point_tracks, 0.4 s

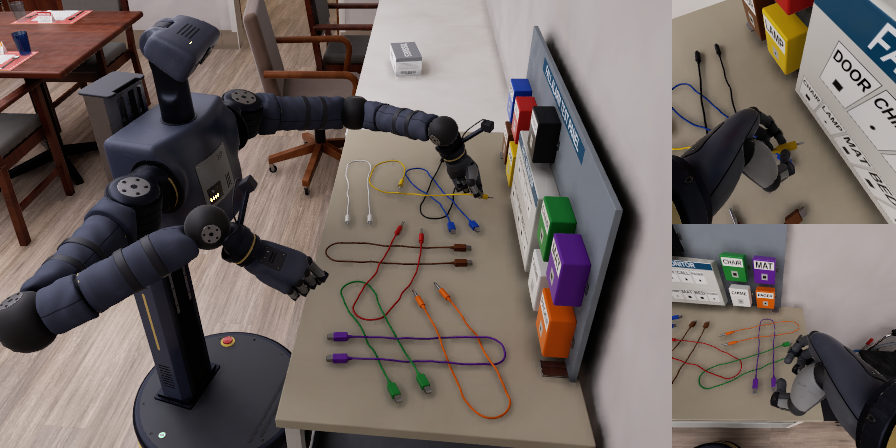R -60 101 1118, 24 44 86, 91 21 -36, 14, tips 18 26 107, 18 67 108, 6 43 75, -10 40 67, -21 39 59. L 375 -63 1581, 35 94 3, -32 15 -94, 1, tips 18 -34 107, 19 -56 108, 6 -45 63, -10 -43 56, -22 -42 51. Base. Camera 941, -4 -82 -57
0: (281.6, 251.5, 1.014)
1: (294.0, 275.6, 1.124)
2: (310.7, 280.2, 1.111)
3: (0.018, 0.026, 0.107)
4: (0.018, 0.067, 0.108)
5: (0.006, 0.043, 0.075)
6: (-0.010, 0.040, 0.067)
7: (-0.021, 0.039, 0.059)
10: (463.8, 155.0, 1.577)
11: (479.3, 199.0, 1.571)
12: (480.0, 198.1, 1.591)
13: (0.018, -0.034, 0.107)
14: (0.019, -0.056, 0.108)
15: (0.006, -0.045, 0.063)
16: (-0.010, -0.043, 0.056)
17: (-0.022, -0.042, 0.051)
base: (0.000, 0.000, 0.000)

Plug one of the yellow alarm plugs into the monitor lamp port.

4: (0.018, 0.068, 0.108)
10: (469.9, 164.3, 1.581)
11: (491.4, 205.6, 1.579)
12: (490.0, 205.0, 1.599)
13: (0.018, -0.040, 0.103)
14: (0.020, -0.049, 0.104)
15: (0.007, -0.045, 0.063)
17: (-0.022, -0.042, 0.050)
